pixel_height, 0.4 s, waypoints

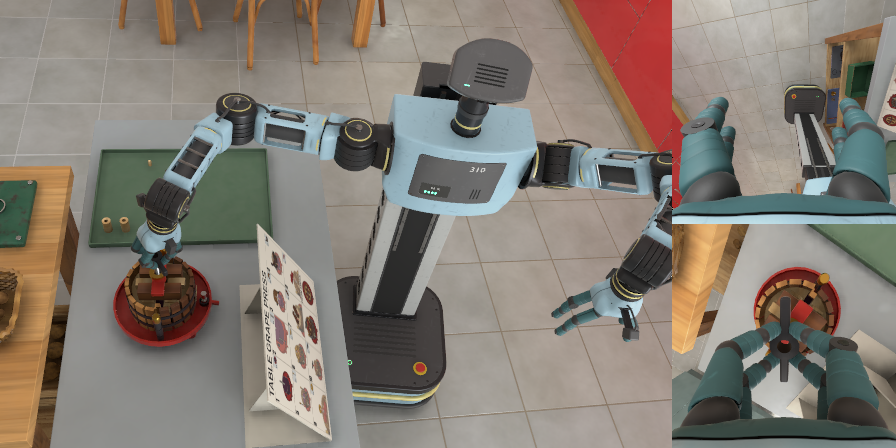R -262 1207 800, -22 97 5, 77 14 62, 5, tips 19 -9 130, 19 12 130, -19 12 131, -19 -10 130. L 611 1040 595, 0 100 0, -100 0 4, 112, tips 19 66 131, 19 -66 131, -19 -66 131, -19 66 131. Base. Camera 1453, 9 79 60, 99 -11 0

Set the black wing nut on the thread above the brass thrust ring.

R155260222502500498495t499512495i500482491m500482491r500516492 L592324413 B500500500
